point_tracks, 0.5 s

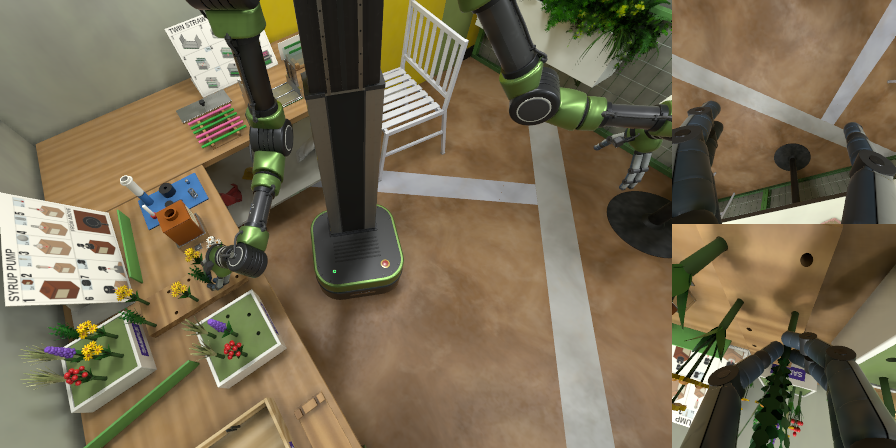R -373 166 917, -48 57 66, 66 74 -15, 1, tips 0 -9 146, 12 6 146, -12 11 147. L 810 -173 897, 8 50 86, -13 -85 50, 126, tips 0 75 145, 12 -74 147, -12 -74 147. Base. Camera 942, -8 -50 -86
0: (219.6, 258.8, 0.838)
1: (208.2, 276.0, 0.919)
2: (212.3, 281.3, 0.916)
3: (0.000, -0.009, 0.146)
4: (0.012, 0.006, 0.146)
5: (-0.012, 0.011, 0.147)
10: (644.9, 133.0, 0.793)
11: (598.2, 145.7, 0.934)
12: (627.4, 183.6, 0.860)
13: (0.000, 0.075, 0.145)
14: (0.012, -0.074, 0.147)
15: (-0.012, -0.074, 0.147)
base: (0.000, 0.000, 0.000)

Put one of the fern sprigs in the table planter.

0: (212.9, 251.3, 0.758)
1: (201.4, 276.1, 0.831)
2: (207.0, 280.7, 0.829)
3: (0.000, -0.006, 0.144)
5: (-0.012, 0.007, 0.145)
10: (644.9, 133.0, 0.794)
11: (598.3, 145.7, 0.934)
12: (627.5, 183.6, 0.860)
